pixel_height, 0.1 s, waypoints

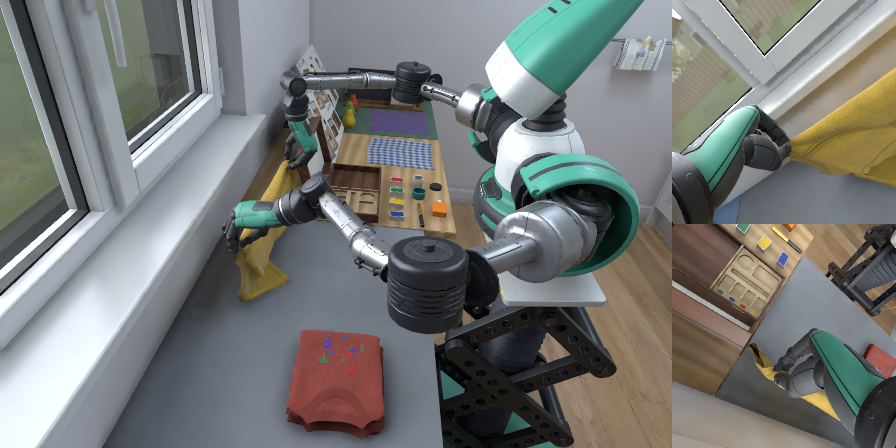R -102 556 1132, -52 85 10, 84 53 -14, 0, tips 14 36 124, 21 48 125, 8 50 126, -12 47 122, -28 49 109. L -173 562 760, -37 93 7, 91 37 -18, 0, tips 15 -44 121, 16 -58 126, 5 -57 126, -12 -50 122, -28 -52 109. Base. Camera 783, 2 56 83, 100 -4 0

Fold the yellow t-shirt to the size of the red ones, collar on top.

R282156238501498509500t505533484i498482490m497489494r500500500l500500500 L234240220502498508500t504475487i504522491m500511495r500499500l500499500
